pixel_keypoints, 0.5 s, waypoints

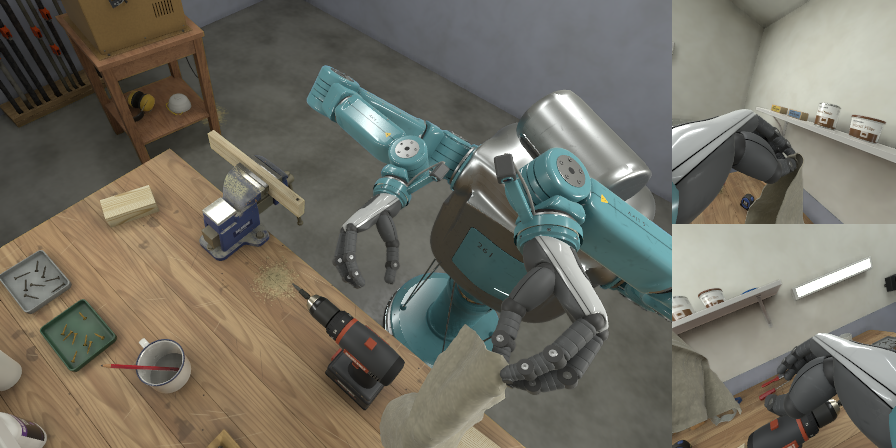R 59 82 626, 13 97 -20, -95 6 -31, 35, tips 15 22 124, 21 72 125, 4 72 125. L 156 130 370, -71 70 -9, -54 -45 71, 0, tips 15 -41 123, 22 -54 125, 4 -55 124. Camera 886, 8 -57 -82

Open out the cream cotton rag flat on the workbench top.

R572462463610569428571580448t500500500i500500500m500500500 L754570501660698501678721501t502489496i499508497m500502499
